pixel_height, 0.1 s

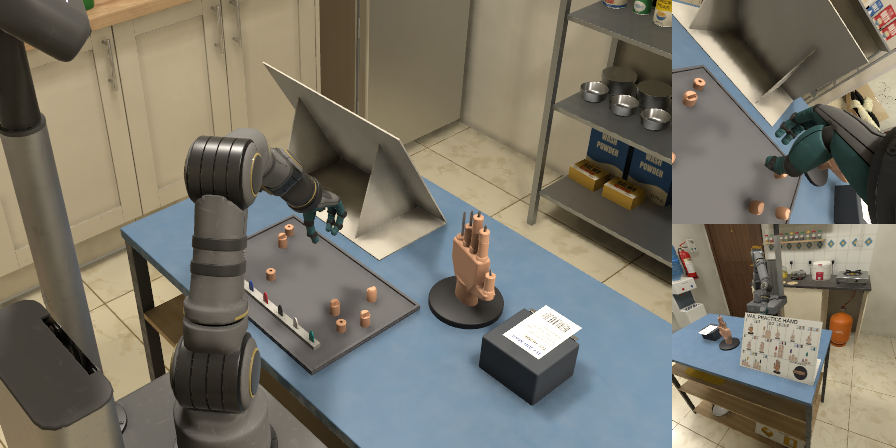R -27 978 1294, 1 100 0, 71 -1 70, 28, tips 13 19 104, 20 60 105, 5 59 105. Base. Camera 1111, 0 59 80, 100 0 0

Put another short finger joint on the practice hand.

R290245096500482502501t500499500i500500500m500500500 B500500500
